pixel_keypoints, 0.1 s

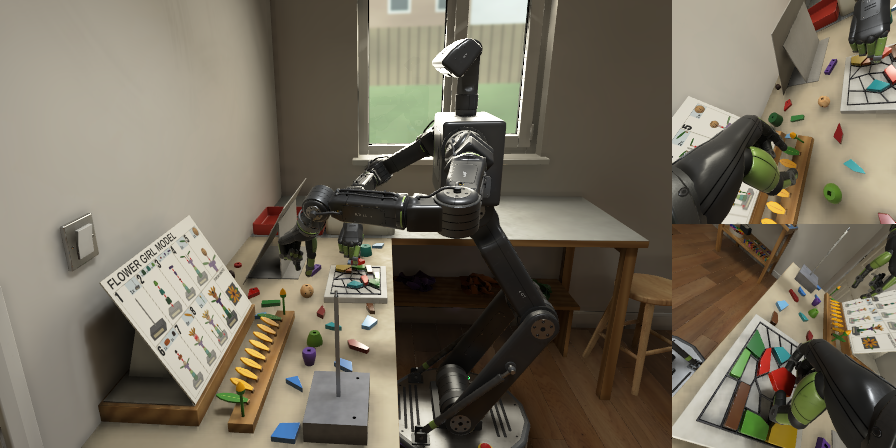R 66 127 1538, 2 95 32, -15 32 -94, 18, tips 17 24 107, 17 68 108, 6 45 63, -10 43 56, -22 42 51. L -83 112 1200, 2 95 31, 60 24 -76, 17, tips 15 -24 124, 15 -70 125, 7 -44 74, -9 -40 66, -21 -39 59. Base. Camera 1438, -2 -95 -31

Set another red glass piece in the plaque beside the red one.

R519514504520564499519567508t501505498i501493498m500500500r500499500l501499501 L464497501t500500500i500500500m500500500r500500500l500500500 B500500500
